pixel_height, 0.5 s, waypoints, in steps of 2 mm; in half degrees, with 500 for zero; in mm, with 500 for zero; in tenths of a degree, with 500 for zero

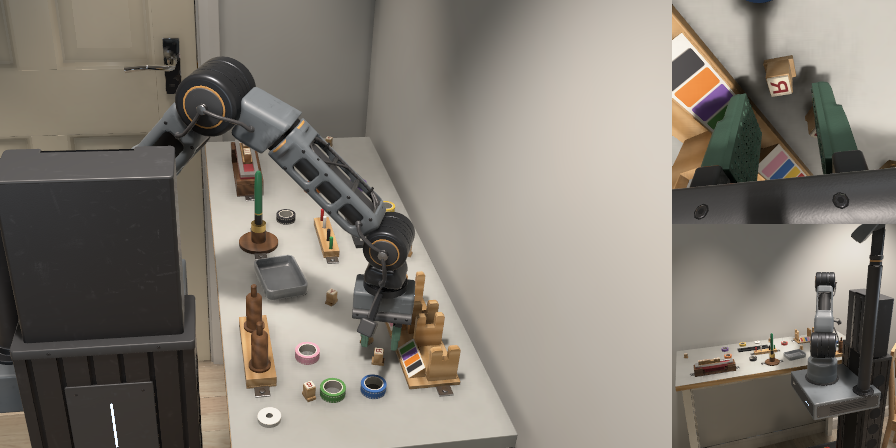R 114 834 1018, 0 100 0, -99 0 13, 38. Base. Camera 1729, 2 52 85, 100 -5 0

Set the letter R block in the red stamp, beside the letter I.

R379346437500499500488
